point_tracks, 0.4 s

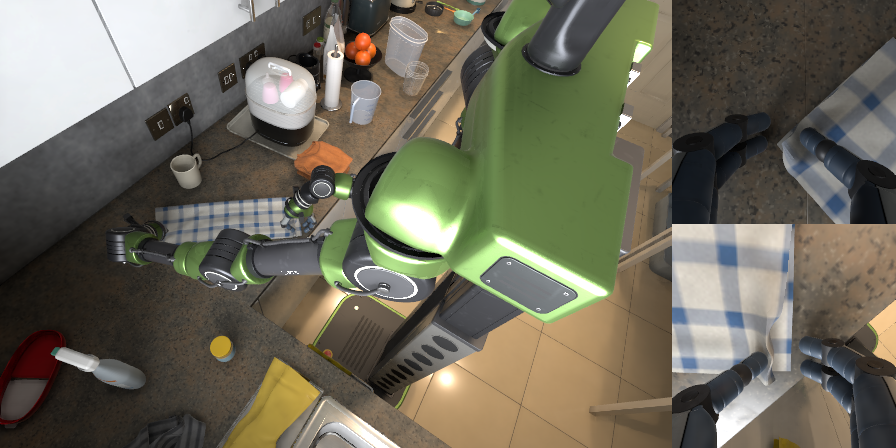R -124 13 1137, -8 54 84, 96 -18 21, 28, tips 0 -23 145, 12 22 147, -12 22 146. L -583 61 1057, -46 25 85, 60 -63 50, 27, tips 0 23 146, 12 -20 146, -12 -22 147. Base. Camera 1903, 9 -54 -84
0: (297.8, 206.1, 1.037)
1: (291.2, 228.1, 1.132)
2: (305.0, 225.4, 1.143)
3: (0.000, -0.023, 0.145)
4: (0.012, 0.022, 0.147)
5: (-0.012, 0.022, 0.146)
10: (148.7, 234.0, 0.954)
11: (155.7, 237.8, 1.069)
12: (142.6, 247.5, 1.045)
13: (0.000, 0.023, 0.146)
14: (0.012, -0.020, 0.146)
15: (-0.012, -0.022, 0.147)
base: (0.000, 0.000, 0.000)

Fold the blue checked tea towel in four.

0: (303.1, 205.2, 1.040)
1: (296.2, 227.0, 1.136)
2: (309.7, 224.5, 1.146)
4: (0.012, 0.021, 0.146)
5: (-0.012, 0.021, 0.146)
10: (144.3, 236.3, 0.949)
11: (151.8, 239.9, 1.063)
12: (138.7, 249.7, 1.040)
13: (0.000, 0.022, 0.146)
14: (0.012, -0.021, 0.146)
15: (-0.012, -0.021, 0.147)
